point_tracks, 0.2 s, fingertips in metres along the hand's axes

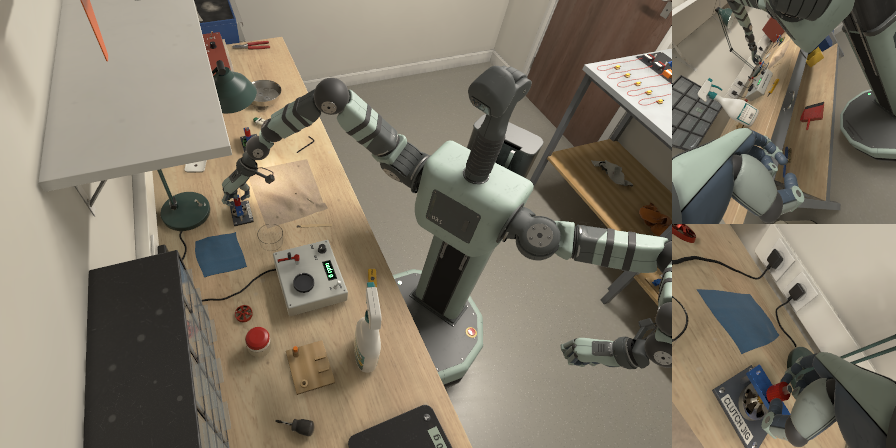R -311 -71 1393, -2 61 79, -88 36 -30, 11, tips 15 23 90, 17 56 92, 6 38 59, -9 35 53. L 564 319 1035, -2 61 79, 94 29 -20, 6, tips 14 -26 90, 15 -53 92, 5 -36 63, -9 -34 56. Base. Camera 1115, 2 -62 -79
0: (230.3, 174.1, 1.298)
1: (241.4, 199.0, 1.397)
2: (232.1, 202.4, 1.388)
3 thumb: (0.015, 0.023, 0.090)
4 index: (0.017, 0.056, 0.092)
5 middle: (0.006, 0.038, 0.059)
6 ring: (-0.009, 0.035, 0.053)
10: (599.6, 337.5, 0.941)
11: (580.3, 360.3, 1.033)
12: (568.6, 356.4, 1.038)
13 thumb: (0.014, -0.026, 0.090)
14 index: (0.015, -0.053, 0.092)
15 middle: (0.005, -0.036, 0.063)
16 ring: (-0.009, -0.034, 0.056)
base: (0.000, 0.000, 0.000)

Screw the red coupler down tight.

0: (230.2, 174.1, 1.298)
1: (240.7, 199.2, 1.396)
2: (232.5, 202.2, 1.388)
3 thumb: (0.003, 0.025, 0.090)
4 index: (0.026, 0.052, 0.092)
5 middle: (0.006, 0.038, 0.058)
10: (599.6, 337.6, 0.941)
11: (580.2, 360.4, 1.033)
12: (568.7, 356.5, 1.038)
14 index: (0.014, -0.053, 0.092)
15 middle: (0.005, -0.036, 0.062)
